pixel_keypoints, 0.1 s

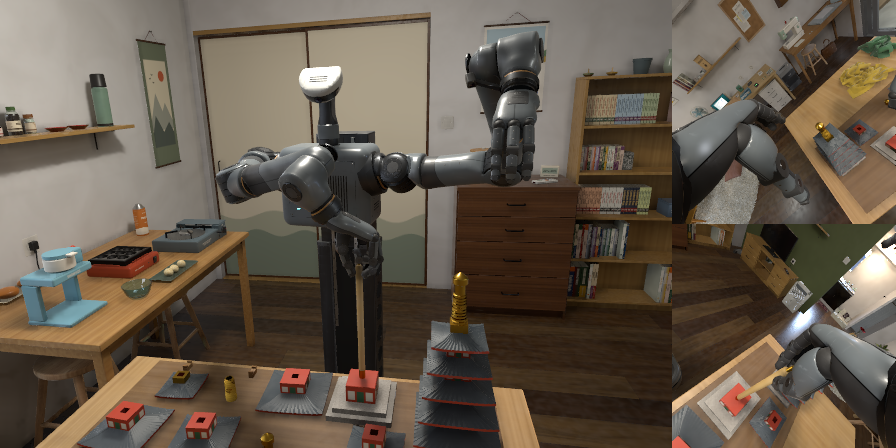R 47 93 929, 4 96 29, 100 -6 6, 9, tips 17 33 123, 25 59 125, 6 59 125, -13 40 66. L 297 -100 798, 4 96 28, 34 -27 90, 96, tips 17 13 122, 29 -106 123, 6 -107 125, -18 -107 121. Base. Camera 681, -4 -96 -28

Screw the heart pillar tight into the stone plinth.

R520482500517567500526566499t501509497i500494498m500495498r500500499 L669310500 B500500500
